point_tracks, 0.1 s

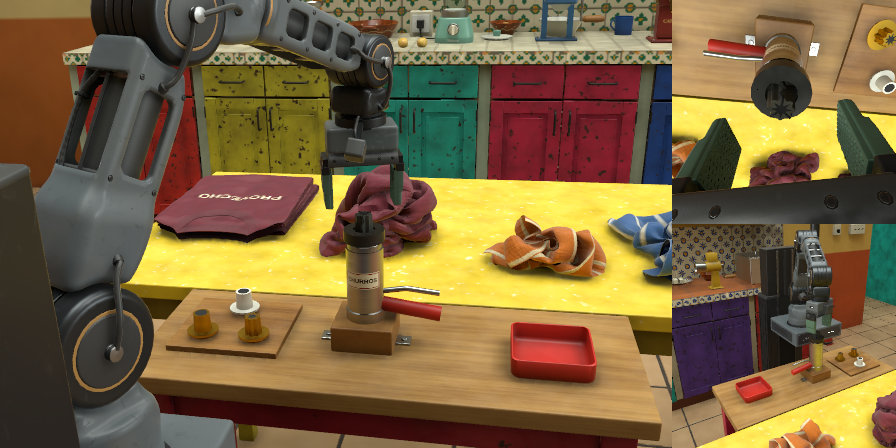R 37 -40 1062, 3 93 36, -100 6 -7, 84. Base. Camera 564, -3 -93 -35
0: (359.4, 110.1, 1.018)
1: (397.7, 192.1, 1.065)
2: (324.4, 196.5, 1.058)
base: (0.000, 0.000, 0.000)

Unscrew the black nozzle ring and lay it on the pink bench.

0: (360.8, 132.6, 1.021)
1: (396.3, 213.6, 1.067)
2: (328.6, 217.8, 1.061)
